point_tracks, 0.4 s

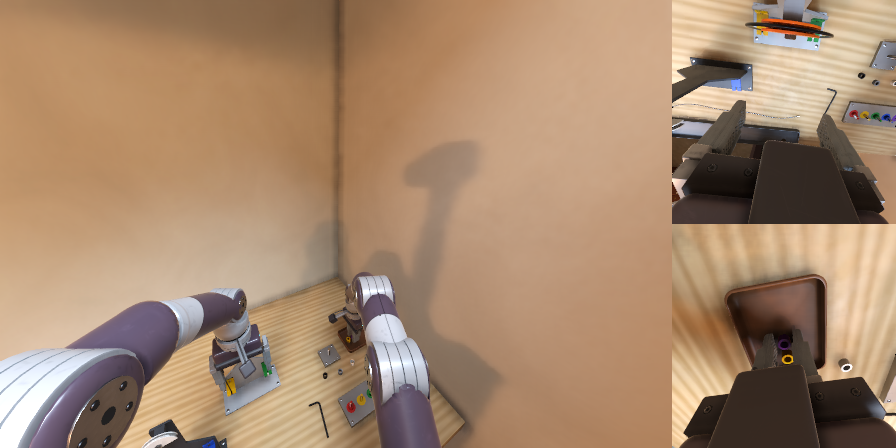R 69 444 892, 0 89 45, 52 38 -77, 23. L -220 361 547, 0 89 45, 90 -20 39, 94. Base. Camera 818, 0 -89 -45
0: (353.5, 312.9, 0.839)
1: (349.4, 330.4, 0.909)
2: (355.6, 338.6, 0.876)
10: (235.1, 338.2, 0.493)
11: (268.6, 360.6, 0.569)
12: (219.2, 381.8, 0.525)
base: (0.000, 0.000, 0.000)

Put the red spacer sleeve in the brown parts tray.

0: (353.5, 311.0, 0.833)
1: (348.7, 327.9, 0.907)
2: (356.3, 337.9, 0.867)
10: (235.0, 338.3, 0.493)
11: (268.6, 360.5, 0.569)
12: (219.2, 381.7, 0.525)
